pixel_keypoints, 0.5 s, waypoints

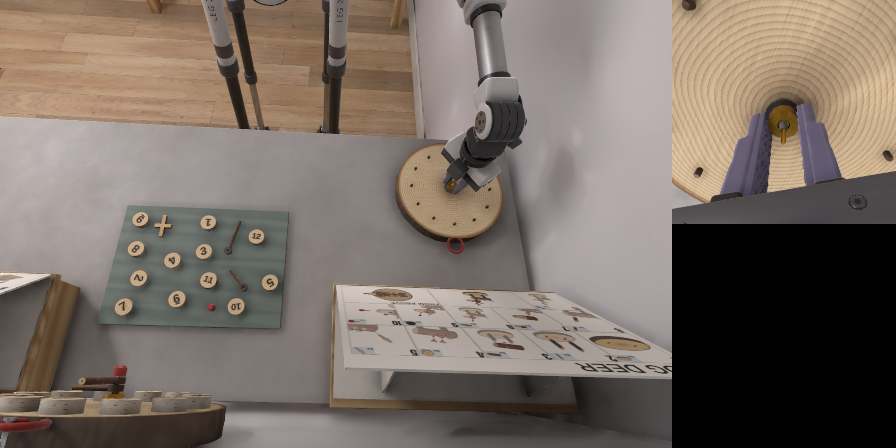R 267 -91 841, -6 38 92, 57 78 -28, 21. Base. Camera 1558, 5 -38 -92

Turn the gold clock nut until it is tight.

R637396500619432499612447500 B500500500
